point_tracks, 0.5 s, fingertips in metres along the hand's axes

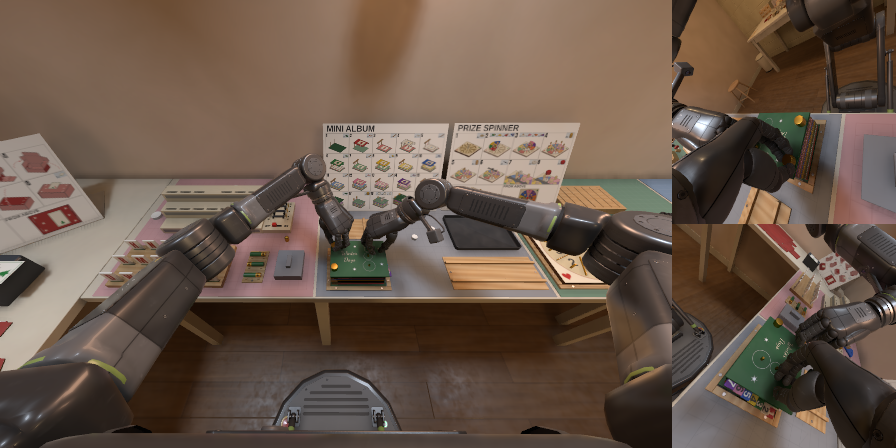R 118 72 641, 0 66 75, -100 0 1, 7, tips 16 36 125, 24 59 126, 6 59 125, -10 40 66, -22 39 59. L -6 56 652, 2 66 75, -68 -54 49, 9, tips 15 -35 123, 24 -60 125, 5 -58 125, -10 -42 56, -22 -41 51. Base. Head 0 47. Camera 603, 0 -66 -75
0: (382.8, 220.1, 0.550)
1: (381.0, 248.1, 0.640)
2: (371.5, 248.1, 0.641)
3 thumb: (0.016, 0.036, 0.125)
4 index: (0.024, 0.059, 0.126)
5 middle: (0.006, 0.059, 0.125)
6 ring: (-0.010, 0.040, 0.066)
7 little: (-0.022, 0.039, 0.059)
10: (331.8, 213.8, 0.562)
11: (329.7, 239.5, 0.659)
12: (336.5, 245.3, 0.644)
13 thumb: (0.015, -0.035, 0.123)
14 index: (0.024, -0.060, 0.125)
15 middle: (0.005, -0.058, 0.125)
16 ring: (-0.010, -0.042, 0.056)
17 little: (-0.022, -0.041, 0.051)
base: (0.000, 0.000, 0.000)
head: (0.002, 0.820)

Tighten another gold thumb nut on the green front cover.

0: (382.6, 222.1, 0.553)
1: (381.2, 249.8, 0.643)
2: (371.1, 249.8, 0.643)
3 thumb: (0.016, 0.035, 0.125)
7 little: (-0.021, 0.039, 0.059)
10: (331.1, 214.0, 0.561)
11: (330.0, 240.4, 0.656)
12: (333.9, 244.9, 0.645)
13 thumb: (0.015, -0.046, 0.120)
14 index: (0.022, -0.053, 0.123)
15 middle: (0.005, -0.053, 0.123)
17 little: (-0.021, -0.042, 0.051)
